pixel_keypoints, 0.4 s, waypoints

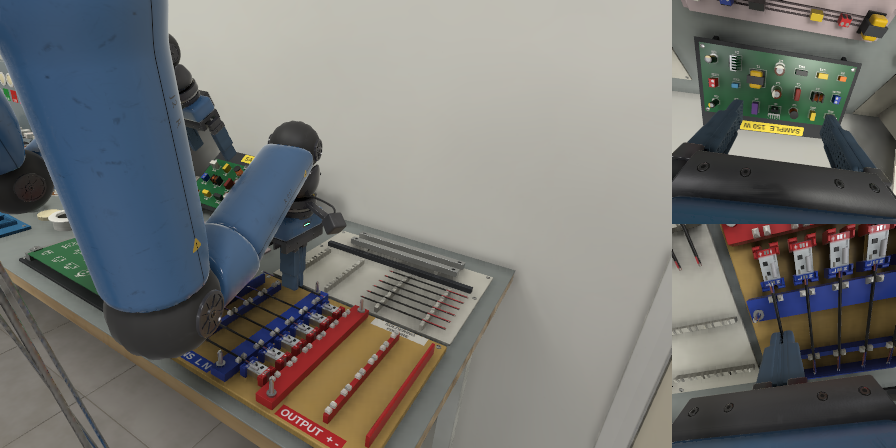R -72 92 724, -6 92 40, -55 30 -78, 2. L -267 -164 941, 22 64 74, -82 -29 49, 94. Base. Camera 1223, 5 -92 -40

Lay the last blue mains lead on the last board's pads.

R457485502459580499453586505 L351314501359377500394393500 B500500500
